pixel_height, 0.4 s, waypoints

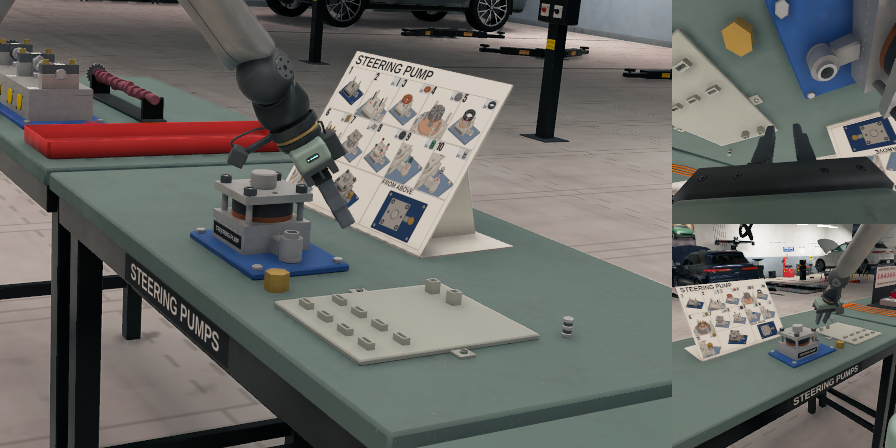R 37 370 1479, 53 84 10, -18 0 98, 25. Base. Camera 460, 2 25 97, 100 -7 0

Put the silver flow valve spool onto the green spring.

R409232085500515501505 B500500500
